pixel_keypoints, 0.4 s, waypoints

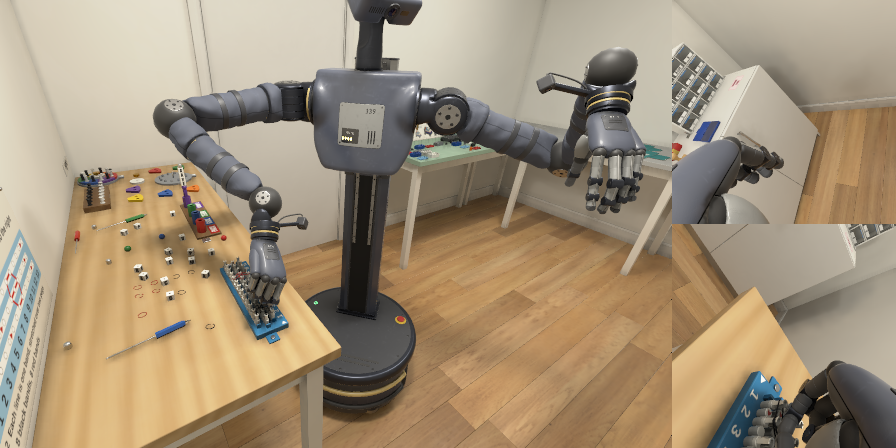R -161 173 712, -36 90 23, 54 41 -74, 0, tips 18 41 106, 19 51 108, 7 44 65, -10 42 59, -22 41 53. L 442 -58 588, -3 88 46, 25 -44 86, 96, tips 15 12 123, 21 -106 124, 4 -106 125, -13 -107 122, -28 -104 102. Base. Camera 530, 3 -88 -47

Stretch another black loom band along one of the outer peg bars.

R432548474423616498427627491t501505498i501495497m500500498r500501498l500500499 L771348499 B500500500
